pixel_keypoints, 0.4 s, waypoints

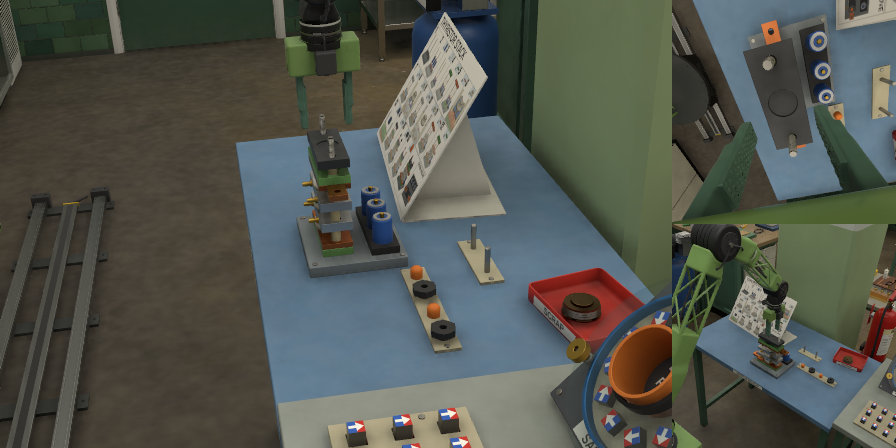R -15 -165 1522, 5 89 46, 99 -12 12, 60. Base. Camera 793, -5 -89 -46

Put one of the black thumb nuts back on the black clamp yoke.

R504231471484348468532336477
